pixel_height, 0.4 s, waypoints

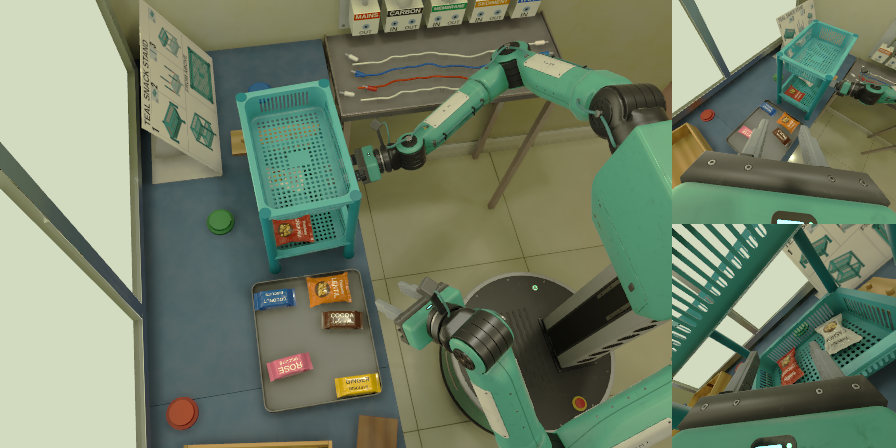R 20 1266 740, -96 21 -21, -6 55 83, 74. L 130 989 330, -52 66 54, 77 9 64, 45. Base. Camera 1433, 3 90 43, 100 -3 0

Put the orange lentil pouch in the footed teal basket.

R366168177498500494495 L393296444 B500500500
